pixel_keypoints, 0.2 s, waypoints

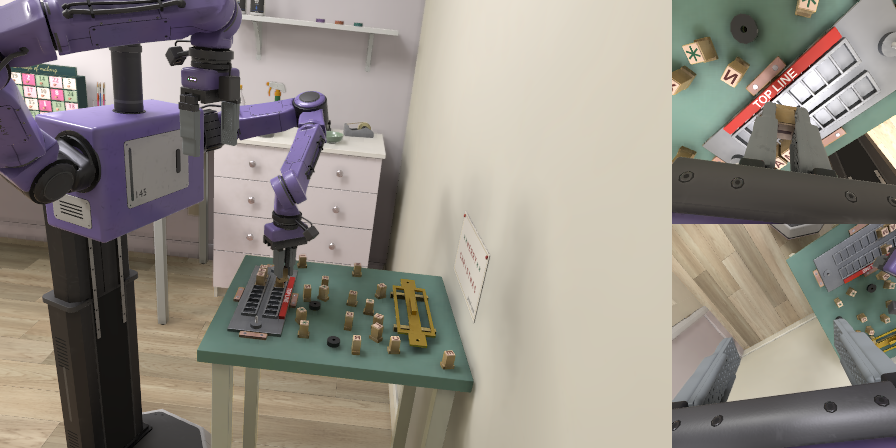R -212 -138 853, -10 92 38, 40 -31 86, 94. L -128 114 1229, -9 92 37, -83 14 -55, 18. Base. Camera 666, 10 -92 -38

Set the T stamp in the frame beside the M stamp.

L432494514425561521434560506 B500500500
